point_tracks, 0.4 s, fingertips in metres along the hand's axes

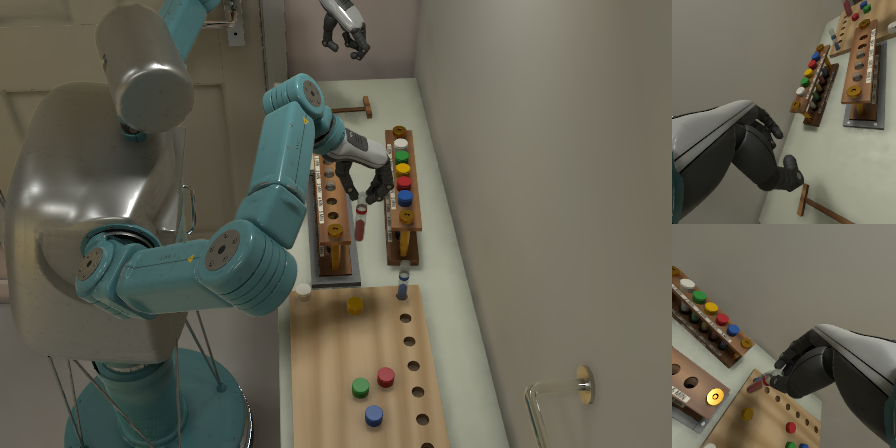R 42 -51 1196, 0 70 71, 100 -5 6, 10, tips 15 35 124, 21 61 125, 4 59 125. L 19 -352 1538, -1 70 72, -81 -43 41, 19, tips 17 -23 106, 17 -71 107, 6 -43 75. Base. Camera 1066, 0 -70 -72
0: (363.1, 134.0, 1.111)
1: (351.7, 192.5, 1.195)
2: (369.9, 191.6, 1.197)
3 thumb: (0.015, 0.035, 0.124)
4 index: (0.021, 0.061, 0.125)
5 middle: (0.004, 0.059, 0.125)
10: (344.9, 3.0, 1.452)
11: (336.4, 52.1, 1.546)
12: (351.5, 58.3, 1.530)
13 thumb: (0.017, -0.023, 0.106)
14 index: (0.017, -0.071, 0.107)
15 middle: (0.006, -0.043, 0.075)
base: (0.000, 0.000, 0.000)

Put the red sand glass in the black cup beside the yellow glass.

0: (339.4, 101.3, 1.177)
1: (333.0, 158.7, 1.262)
2: (344.6, 158.1, 1.263)
3 thumb: (0.018, 0.049, 0.120)
4 index: (0.020, 0.050, 0.122)
5 middle: (0.004, 0.057, 0.124)
10: (345.0, 2.9, 1.452)
11: (336.5, 52.1, 1.546)
12: (351.5, 58.2, 1.530)
13 thumb: (0.018, -0.023, 0.106)
